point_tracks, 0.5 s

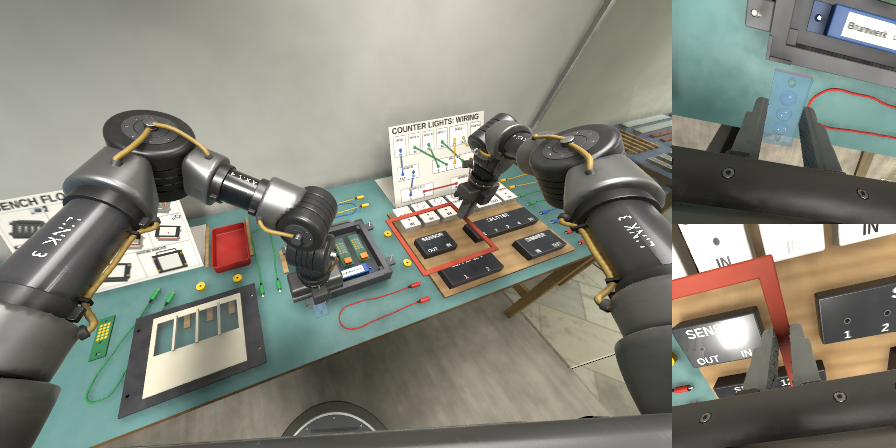R 413 -34 788, 0 68 74, 94 -26 23, 13. L -44 187 597, 0 67 74, 94 -25 23, 31. Base. Camera 1533, 0 -67 -74
0: (478.9, 182.9, 0.699)
1: (458.7, 213.7, 0.784)
2: (467.1, 211.2, 0.792)
10: (313.7, 274.0, 0.508)
11: (326.8, 295.9, 0.603)
12: (306.9, 302.7, 0.591)
base: (0.000, 0.000, 0.000)

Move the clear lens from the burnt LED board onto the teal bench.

0: (479.3, 182.8, 0.699)
1: (460.6, 213.2, 0.785)
2: (465.7, 211.7, 0.790)
10: (314.8, 301.0, 0.542)
11: (325.9, 318.6, 0.636)
12: (309.2, 324.5, 0.626)
